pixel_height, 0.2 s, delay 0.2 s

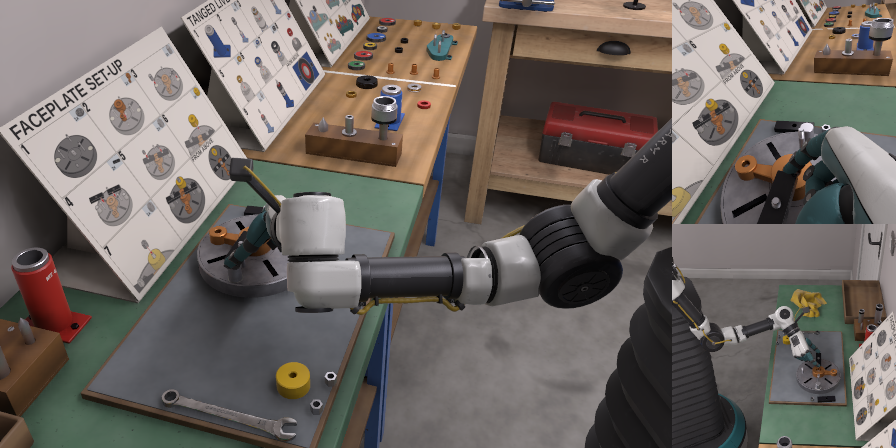R -134 552 716, -65 74 18, 28 0 96, 44, tips 16 7 124, 14 86 125, 6 45 63, -10 42 56, -22 41 51. Base. Camera 633, 0 58 81, 100 0 0

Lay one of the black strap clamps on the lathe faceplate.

R244247074500500500485t500518499i502483499m500500500r500500500l501500500 B500500500
